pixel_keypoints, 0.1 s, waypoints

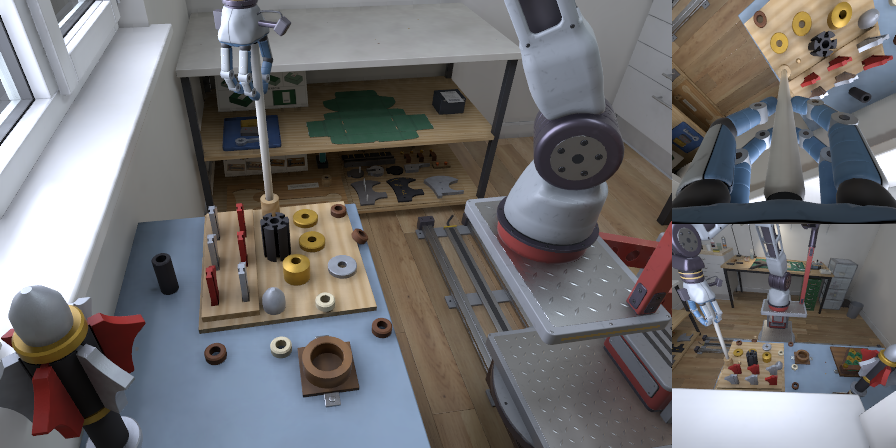R -161 -255 905, 0 77 63, -37 59 -72, 11, tips 18 -13 146, 18 14 146, -18 5 142, -18 -5 142. Base. Camera 686, 1 -78 -63

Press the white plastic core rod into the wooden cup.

R403163470414264469409269477t500516493i500476488m500486493r500514493 B500501500
